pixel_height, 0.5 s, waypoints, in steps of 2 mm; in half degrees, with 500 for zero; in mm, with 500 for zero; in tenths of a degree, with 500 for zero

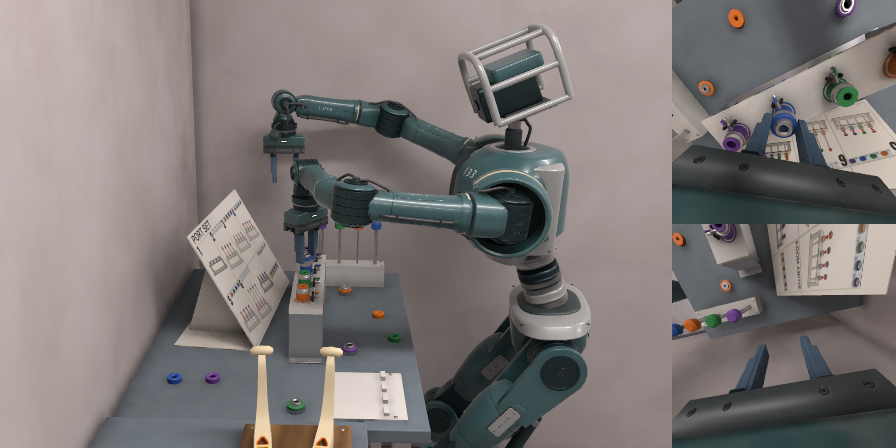R -131 477 1962, 1 100 -1, -100 1 1, 45. L -61 600 1677, 1 100 0, -63 0 -78, 34. Base. Camera 1525, 1 29 96, 100 -2 0

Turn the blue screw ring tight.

R284177524500500500500 L305255463501533501510 B500500500
